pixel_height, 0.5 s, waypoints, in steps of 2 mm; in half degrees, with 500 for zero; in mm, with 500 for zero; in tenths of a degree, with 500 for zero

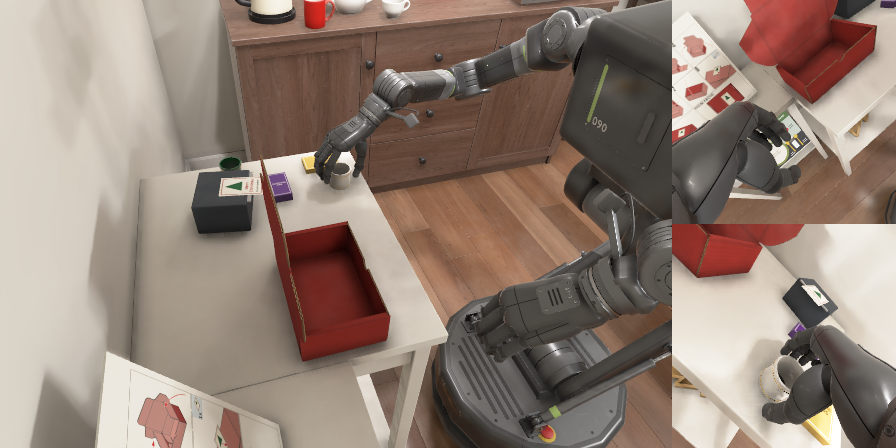R 13 637 857, -18 98 -11, -84 -21 -51, 69, tips 15 5 125, 21 89 125, 4 89 125, -12 89 122, -27 91 109. L 238 527 357, 0 98 18, 100 0 1, 34, tips 15 -22 125, 21 -72 126, 4 -72 126, -12 -72 122, -27 -74 109. Base. Camera 1444, 0 68 73, 100 0 0

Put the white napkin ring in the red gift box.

R340174404500500500473t500515500i500487500m500487500r500487500l499489501 L509329458500500500501t500500500i500500500r500500500l500500500 B500500500
